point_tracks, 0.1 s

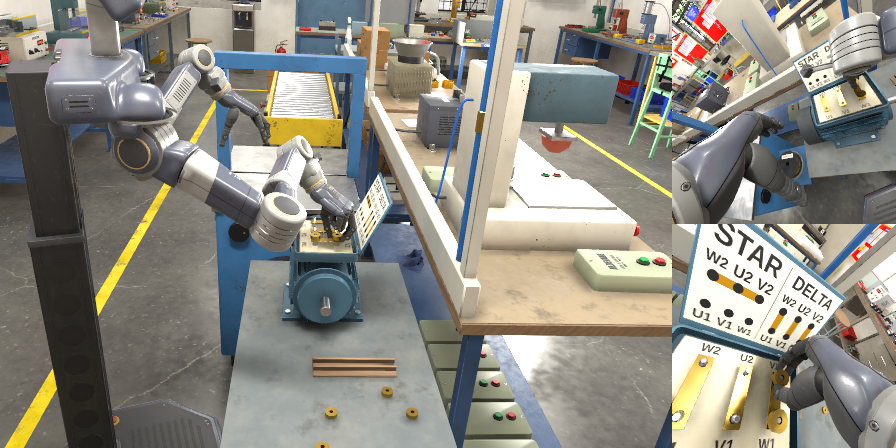R 2 26 1459, -6 90 43, 97 16 -20, 19, tips 14 30 124, 24 64 125, 6 64 125, -10 43 56, -22 42 51. L -242 -219 1510, -5 90 42, -93 11 -36, 96, tips 15 12 123, 21 -106 124, 4 -106 125, -13 -107 122, -28 -104 102. Base. Camera 1631, 5 -91 -42
0: (338.6, 189.9, 1.407)
1: (328.6, 232.0, 1.463)
2: (343.2, 234.5, 1.455)
3: (0.014, 0.030, 0.124)
4: (0.024, 0.064, 0.125)
5: (0.006, 0.064, 0.125)
6: (-0.010, 0.043, 0.056)
7: (-0.022, 0.042, 0.051)
10: (243.0, 95.0, 1.460)
11: (221.9, 141.6, 1.490)
12: (264.9, 139.0, 1.531)
13: (0.015, 0.012, 0.123)
14: (0.021, -0.106, 0.124)
15: (0.004, -0.106, 0.125)
16: (-0.013, -0.107, 0.122)
17: (-0.028, -0.104, 0.102)
base: (0.000, 0.000, 0.000)

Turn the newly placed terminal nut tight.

0: (338.8, 190.0, 1.408)
1: (328.2, 232.5, 1.462)
2: (343.5, 234.6, 1.457)
3: (0.014, 0.029, 0.124)
4: (0.024, 0.065, 0.125)
5: (0.006, 0.066, 0.125)
10: (243.0, 95.0, 1.460)
11: (221.8, 141.6, 1.489)
12: (264.9, 138.9, 1.531)
